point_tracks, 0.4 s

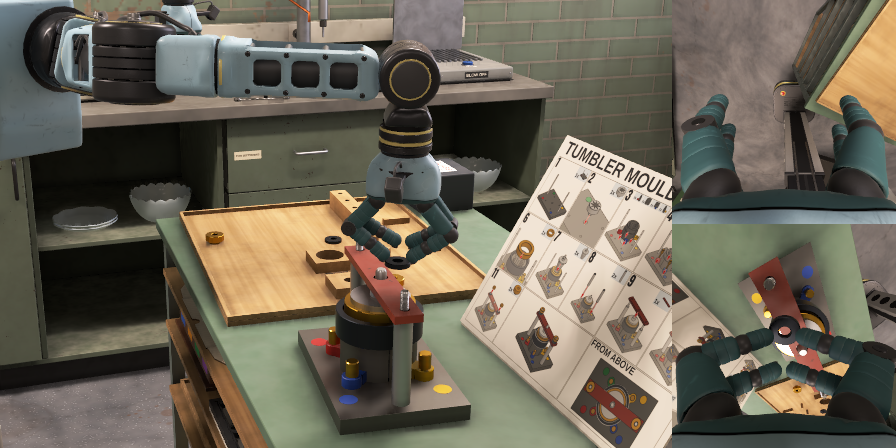R 75 44 1119, -2 94 34, -98 -8 18, 18, tips 19 -16 109, 19 18 110, -19 10 106, -19 -10 106. L -297 -287 1844, -1 95 32, 68 24 -69, 112, tips 19 66 131, 19 -66 131, -19 -66 131, -19 66 131. Base. Camera 576, 1 -95 -32
0: (403.5, 161.8, 1.079)
1: (415.6, 262.3, 1.116)
2: (383.2, 259.5, 1.123)
3: (0.019, -0.016, 0.109)
4: (0.019, 0.018, 0.110)
5: (-0.019, 0.010, 0.106)
6: (-0.019, -0.010, 0.106)
10: (177.5, 10.2, 1.805)
11: (200.1, 78.6, 1.798)
12: (161.1, 69.2, 1.889)
13: (0.019, 0.066, 0.131)
14: (0.019, -0.066, 0.131)
15: (-0.019, -0.066, 0.131)
16: (-0.019, 0.066, 0.131)
base: (0.000, 0.000, 0.000)

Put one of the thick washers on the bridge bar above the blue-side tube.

0: (415.6, 173.8, 1.060)
1: (422.2, 275.9, 1.095)
2: (402.0, 273.6, 1.102)
3: (0.019, -0.012, 0.107)
4: (0.019, 0.011, 0.105)
6: (-0.019, -0.011, 0.106)
10: (177.3, 10.2, 1.805)
11: (199.9, 78.6, 1.798)
12: (160.9, 69.2, 1.889)
base: (0.000, 0.000, 0.001)
